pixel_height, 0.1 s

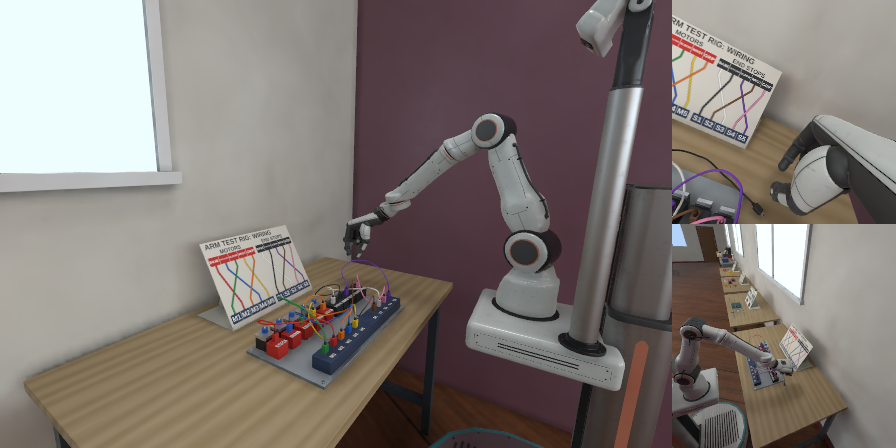R 78 366 1283, -20 98 -5, -76 -12 63, 9, tips 21 45 177, 22 88 178, 9 62 105, -14 57 94, -31 55 85. Base. Camera 533, 0 19 98, 100 -2 0

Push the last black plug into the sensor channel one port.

R353262122506497494500i500501500m500500499r500500499l500500500 B500500500
